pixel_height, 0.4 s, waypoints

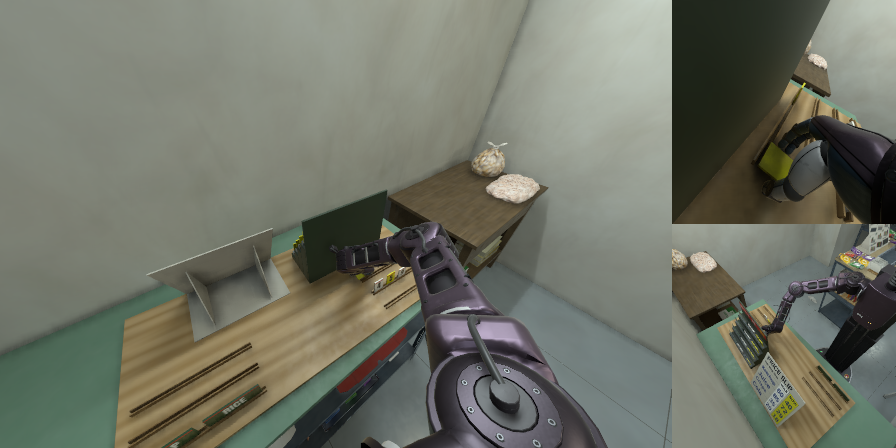R 82 658 541, -14 97 22, 83 -1 55, 44, tips 13 11 105, 19 67 105, 5 68 105, -8 34 55, -18 33 50. Base. Camera 686, 0 63 78, 100 0 0

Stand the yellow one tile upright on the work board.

R357270027500500500491t500505500i500495500m500496500r500500500l500500500 B500500500
